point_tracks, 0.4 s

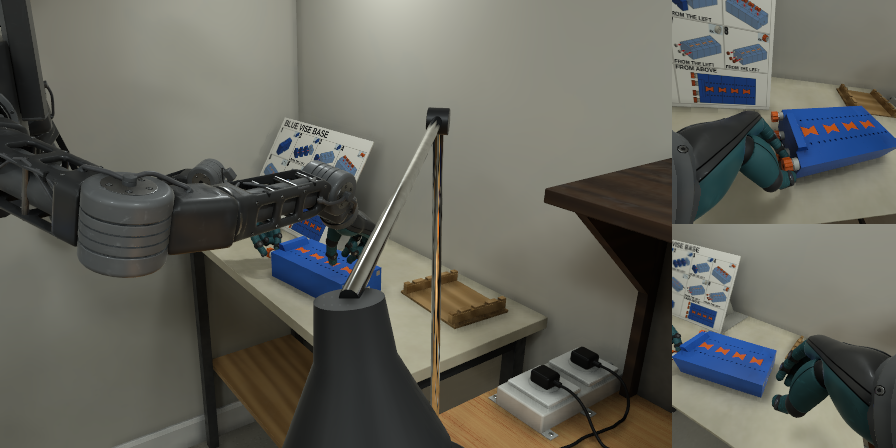R 10 61 1141, -24 77 59, 77 -22 60, 20, tips 15 29 124, 24 64 125, 6 64 125, -10 40 66. L -153 61 1406, 31 91 -30, -72 1 -70, 10, tips 15 -29 125, 16 -64 126, 6 -43 74, -10 -40 66. Base. Camera 595, 0 -94 -34
0: (357.1, 205.2, 1.070)
1: (332.0, 258.4, 1.129)
2: (348.6, 253.0, 1.153)
3: (0.015, 0.029, 0.124)
4: (0.024, 0.064, 0.125)
5: (0.006, 0.064, 0.125)
6: (-0.010, 0.040, 0.066)
10: (254.9, 202.7, 1.442)
11: (263.6, 249.6, 1.396)
12: (273.8, 249.0, 1.417)
13: (0.015, -0.029, 0.125)
14: (0.016, -0.064, 0.126)
15: (0.006, -0.043, 0.074)
16: (-0.010, -0.040, 0.066)
base: (0.000, 0.000, 0.000)

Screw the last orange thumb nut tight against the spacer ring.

0: (356.7, 205.6, 1.070)
1: (331.5, 258.8, 1.129)
2: (348.2, 253.3, 1.153)
10: (248.2, 203.5, 1.429)
11: (264.7, 250.5, 1.399)
12: (271.7, 248.6, 1.412)
13: (0.015, -0.040, 0.122)
14: (0.016, -0.052, 0.122)
15: (0.006, -0.044, 0.072)
16: (-0.010, -0.040, 0.063)
